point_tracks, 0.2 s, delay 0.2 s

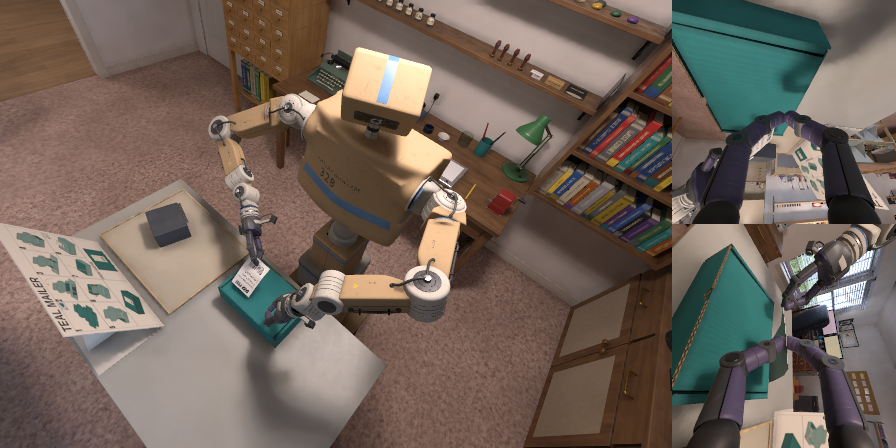R -244 118 957, 24 92 -32, -14 -29 -95, 0, tips 0 -4 143, 0 6 144. L -191 253 898, -58 30 76, -41 69 -59, 0, tips 0 8 145, 0 -6 146. Base. Camera 1932, 15 -59 -79
0: (250.5, 225.5, 0.995)
1: (257.5, 261.6, 0.966)
2: (255.1, 260.5, 0.947)
3: (0.000, -0.004, 0.143)
4: (0.000, 0.006, 0.144)
10: (288.3, 305.8, 0.807)
11: (267.4, 312.9, 0.893)
12: (271.1, 307.0, 0.904)
13: (0.000, 0.008, 0.145)
14: (0.000, -0.006, 0.146)
base: (0.000, 0.000, 0.000)

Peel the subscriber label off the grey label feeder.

0: (260.0, 235.4, 0.970)
1: (269.9, 272.4, 0.947)
2: (267.4, 271.9, 0.928)
3: (0.000, 0.014, 0.132)
4: (0.000, -0.026, 0.123)
10: (288.5, 306.2, 0.807)
11: (267.5, 313.3, 0.892)
12: (271.2, 307.4, 0.904)
13: (0.000, 0.005, 0.144)
14: (0.000, -0.002, 0.145)
